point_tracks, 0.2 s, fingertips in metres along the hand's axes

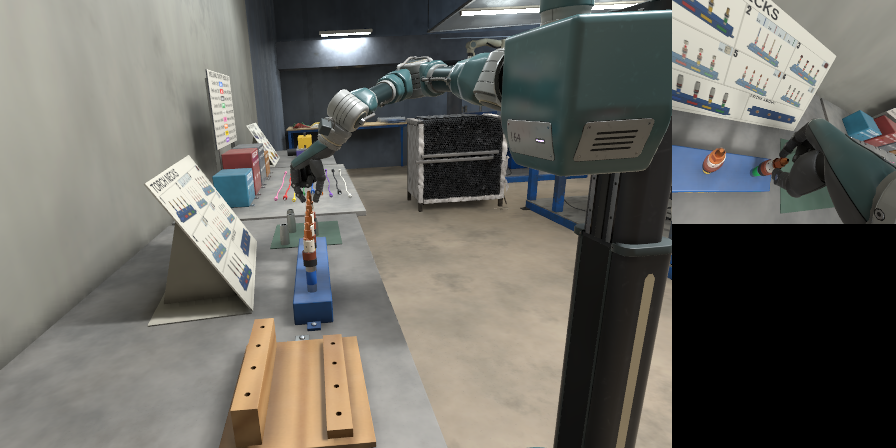R -64 -65 987, 6 95 29, -94 -4 33, 8, tips 15 31 124, 15 64 126, 7 43 74, -10 40 66, -21 39 59. Base. Camera 1180, -5 -96 -29
0: (304.0, 145.9, 0.952)
1: (313.6, 196.2, 0.982)
2: (303.0, 196.0, 0.992)
3 thumb: (0.015, 0.031, 0.124)
4 index: (0.015, 0.064, 0.126)
5 middle: (0.007, 0.043, 0.074)
6 ring: (-0.010, 0.040, 0.066)
7 little: (-0.021, 0.039, 0.059)
base: (0.000, 0.000, 0.000)

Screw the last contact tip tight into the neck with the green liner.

0: (304.3, 145.3, 0.954)
1: (314.0, 195.2, 0.989)
2: (302.3, 195.9, 0.988)
5 middle: (0.006, 0.044, 0.073)
6 ring: (-0.010, 0.040, 0.065)
7 little: (-0.021, 0.038, 0.059)
